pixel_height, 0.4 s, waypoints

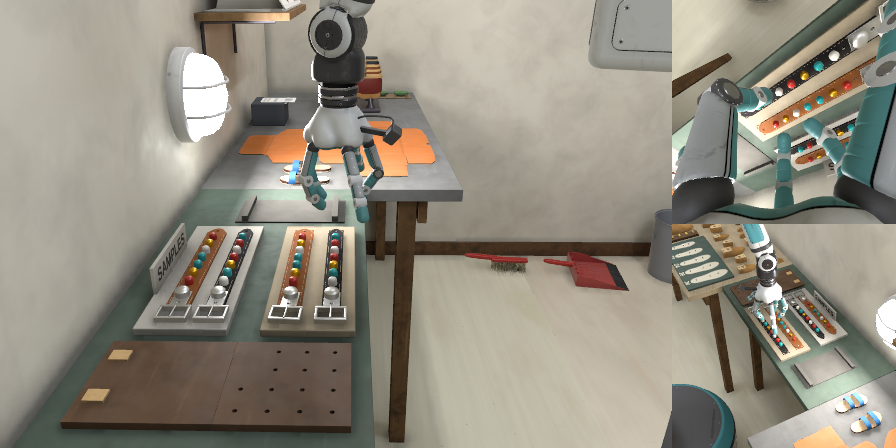R 1 322 851, -1 100 1, -100 -1 2, 50, tips 0 -33 147, 112 -36 130, 19 27 146, -20 27 146, -112 -36 129. Base. Camera 437, 0 40 92, 100 1 0

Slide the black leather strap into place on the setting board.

R341191141500500500500t500500500i500500500m500500500r499500500l501500500 B500499500
